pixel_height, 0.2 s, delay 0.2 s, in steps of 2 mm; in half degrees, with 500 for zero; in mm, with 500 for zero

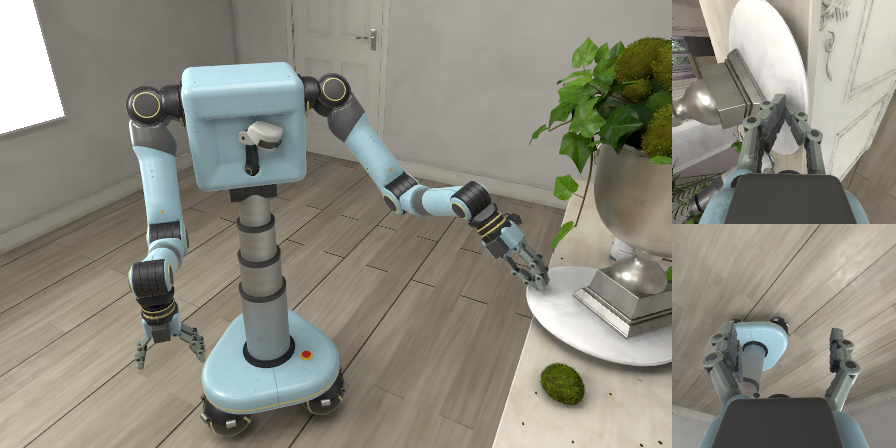R -361 766 724, -1 100 3, -97 0 -26, 104. L 431 605 781, 62 62 -48, -49 78 38, 0. Camera 1549, 0 50 86, 100 0 0

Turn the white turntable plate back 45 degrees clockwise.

L539286471501500501500
